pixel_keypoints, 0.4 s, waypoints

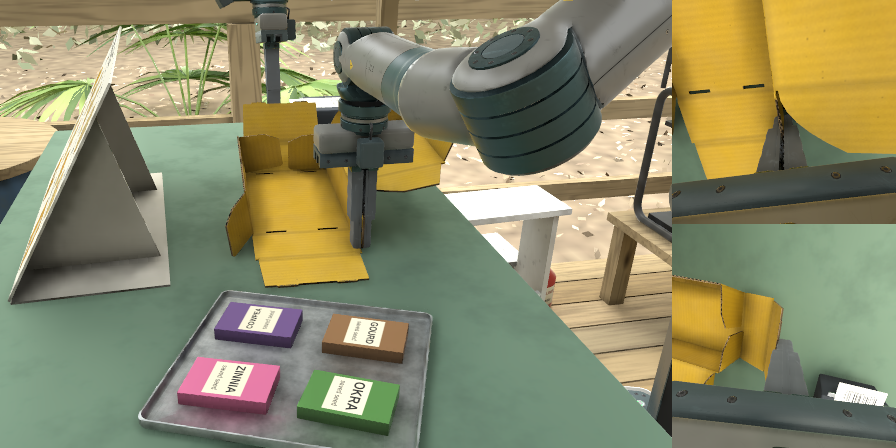R -117 -221 1249, 2 97 25, -19 -24 95, 0. L 35 19 951, -2 90 43, 97 -8 21, 2. Base. Camera 434, 1 -91 -42

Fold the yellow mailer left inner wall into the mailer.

R437226475442325454440328469 L525408509528525505517527506 B500500500
